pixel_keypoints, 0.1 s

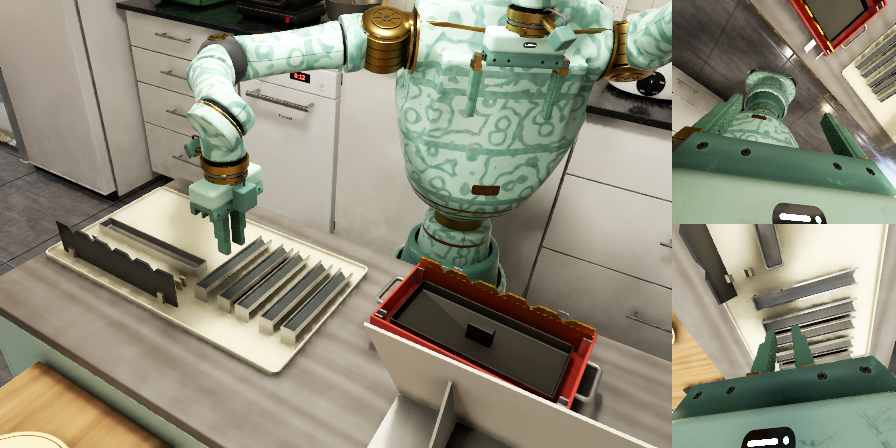R -167 28 848, -4 83 56, 53 -45 72, 22. L 273 -182 841, -4 83 56, -100 -4 -2, 110. Base. Camera 617, 4 -83 -56

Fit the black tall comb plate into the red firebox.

R354422507352529506371512506 L689211500 B500500500
